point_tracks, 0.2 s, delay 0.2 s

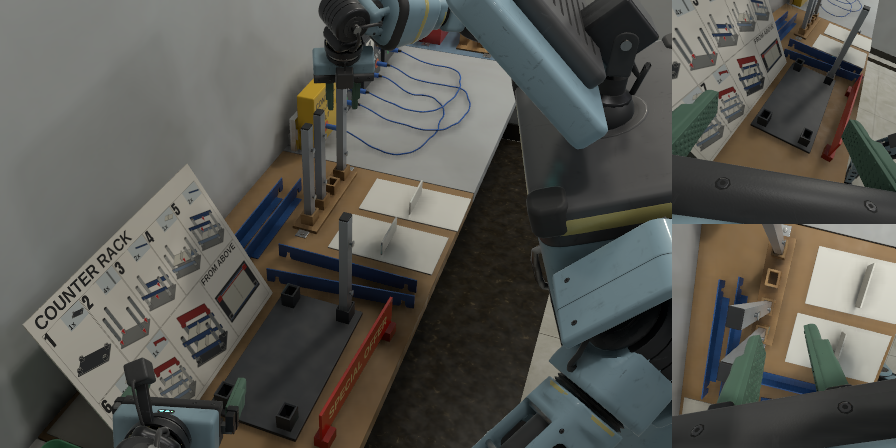R 13 -238 1438, -1 58 81, 100 -5 4, 36. L -178 201 910, 7 -25 97, 100 5 -6, 110. Base. Camera 986, -1 -78 -62
0: (342.5, 53.8, 1.340)
1: (327.3, 101.8, 1.437)
2: (355.8, 100.6, 1.439)
10: (162.0, 437.0, 0.794)
11: (242.8, 388.6, 0.906)
12: (139.1, 382.1, 0.914)
base: (0.000, 0.000, 0.000)

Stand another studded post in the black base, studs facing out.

0: (335.5, 35.2, 1.407)
1: (326.3, 81.1, 1.508)
2: (353.0, 83.6, 1.498)
10: (162.0, 437.2, 0.795)
11: (242.9, 388.8, 0.907)
12: (139.2, 382.3, 0.914)
